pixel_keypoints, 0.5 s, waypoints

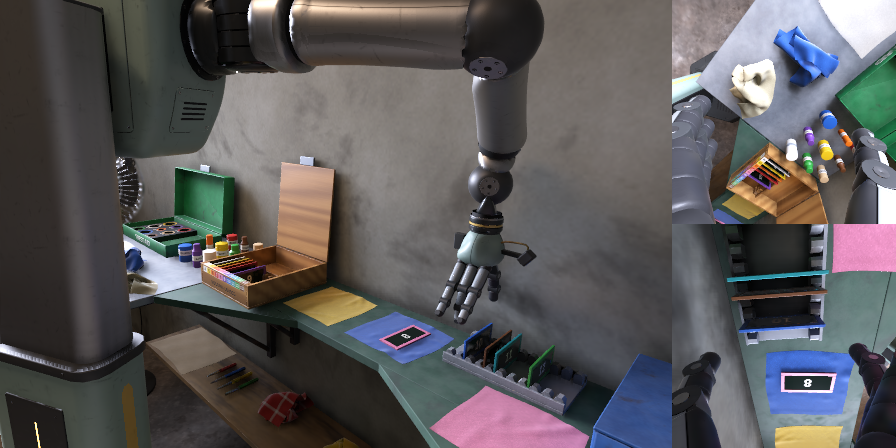R 273 154 828, -2 97 24, -71 15 -69, 123, tips 0 -71 145, 23 102 129, 0 69 146, -23 98 133. L -603 -148 1175, -3 97 23, 8 -23 97, 126, tips 0 76 145, 23 -74 147, 0 -74 147, -23 -74 147. Base. Camera 454, 2 -97 -24

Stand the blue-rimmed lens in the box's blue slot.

R649547499661619501624654496t500499500i500500500m500501500r500504496 L277352500 B500500500
